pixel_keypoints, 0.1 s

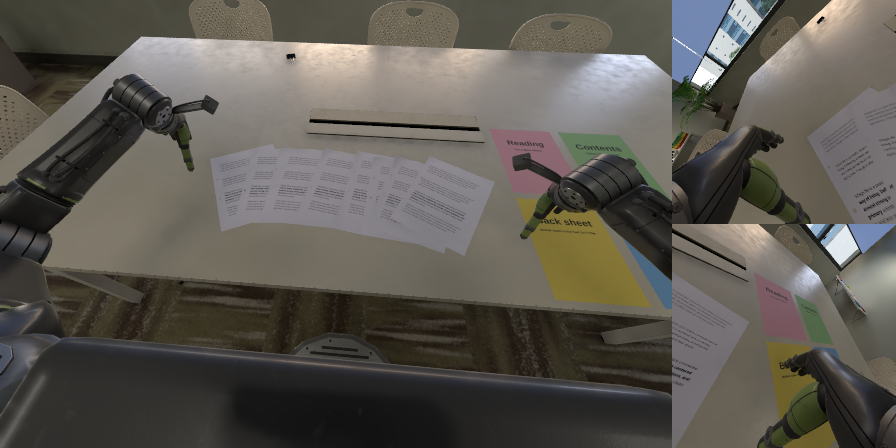R 460 -12 571, 5 61 79, 71 -58 40, 96, tips 15 -12 123, 21 106 124, 4 106 125, -13 107 122, -28 104 102. L -381 -189 639, -14 55 82, 37 80 -47, 96, tips 15 12 123, 21 -106 124, 4 -106 125, -13 -107 122, -28 -104 102. Base. Head 5 58. Camera 1325, 0 -54 -84

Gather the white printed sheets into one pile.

R716423515675504512692459514t500500500 L333324500354412500350368500t500500500m500500500 B500500500 E500500
